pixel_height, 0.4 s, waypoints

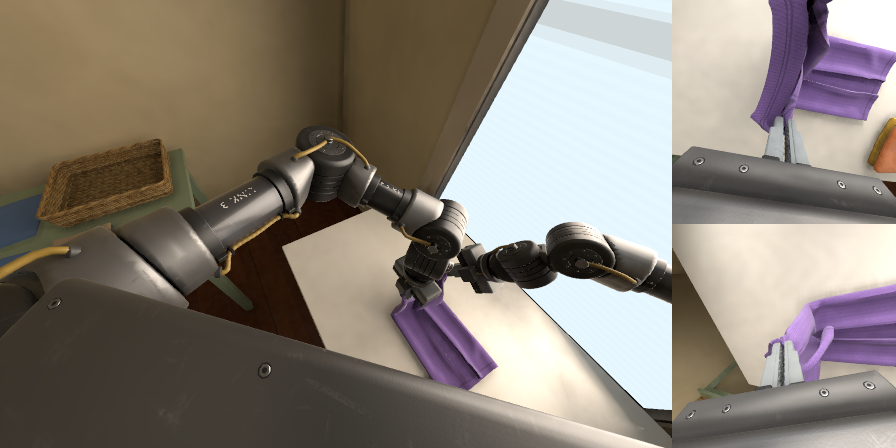R 326 600 265, -25 91 33, 40 41 -82, 4. L 195 603 202, 8 100 -2, 45 -5 -89, 5. Base. Head 14 54. Camera 785, 0 81 58, 100 0 0

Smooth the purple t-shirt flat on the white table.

R450270187500500500501 L408293184499500499501 B500500500
